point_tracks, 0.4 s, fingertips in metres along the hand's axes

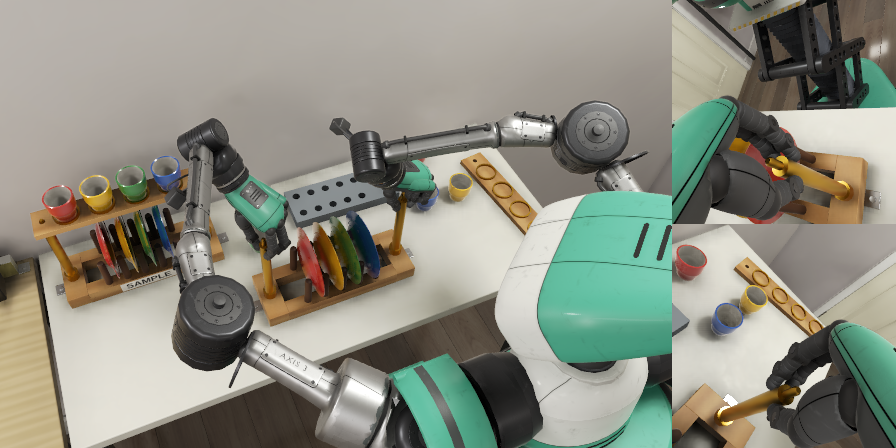R 122 -41 1185, -2 61 79, 82 -44 36, 10, tips 13 34 124, 24 58 126, 6 60 126, -10 43 56, -22 42 51. L -128 40 1123, -1 61 79, -87 -40 30, 10, tips 16 -37 124, 24 -62 126, 6 -61 125, -10 -43 56, -22 -42 51. Base. Camera 1946, 2 -60 -80
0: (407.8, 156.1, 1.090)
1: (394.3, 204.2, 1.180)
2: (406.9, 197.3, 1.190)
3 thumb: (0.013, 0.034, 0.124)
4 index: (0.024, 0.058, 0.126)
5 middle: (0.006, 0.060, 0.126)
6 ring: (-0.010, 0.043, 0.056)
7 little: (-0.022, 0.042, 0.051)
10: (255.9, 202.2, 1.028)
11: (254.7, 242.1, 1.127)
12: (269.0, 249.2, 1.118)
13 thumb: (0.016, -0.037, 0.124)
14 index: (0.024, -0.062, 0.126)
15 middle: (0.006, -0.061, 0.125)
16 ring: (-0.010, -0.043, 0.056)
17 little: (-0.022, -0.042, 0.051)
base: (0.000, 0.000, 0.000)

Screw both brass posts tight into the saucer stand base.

0: (408.5, 156.9, 1.087)
1: (397.5, 208.0, 1.173)
2: (404.4, 194.9, 1.193)
3 thumb: (0.013, 0.031, 0.124)
4 index: (0.024, 0.060, 0.126)
5 middle: (0.006, 0.062, 0.126)
6 ring: (-0.011, 0.042, 0.056)
10: (256.2, 202.2, 1.026)
11: (251.6, 246.2, 1.120)
12: (272.0, 245.6, 1.122)
13 thumb: (0.016, -0.034, 0.124)
14 index: (0.024, -0.065, 0.126)
15 middle: (0.006, -0.064, 0.126)
